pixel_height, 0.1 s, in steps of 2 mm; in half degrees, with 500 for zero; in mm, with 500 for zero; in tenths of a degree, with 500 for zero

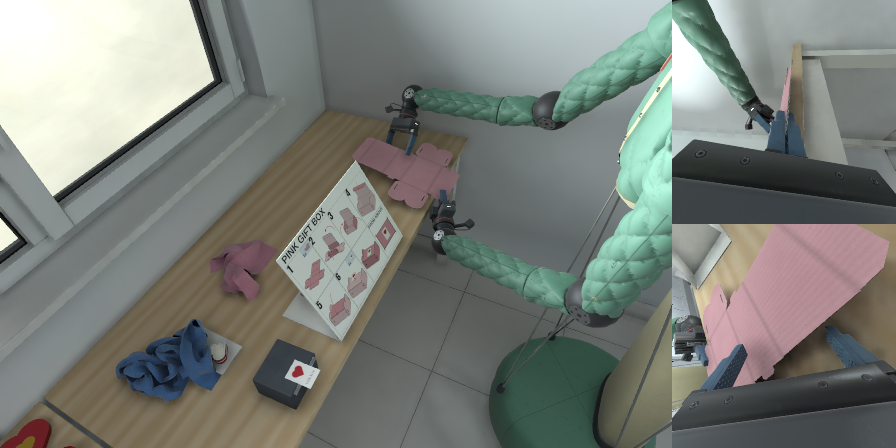R 136 1008 1387, -35 71 -61, -59 34 74, 110. L 273 1055 1172, 12 -11 99, -23 97 13, 1. Base. Camera 1802, -7 70 71, 100 10 0

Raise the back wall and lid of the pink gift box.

R395151397500500500500 L442193374495500491499 B500500500
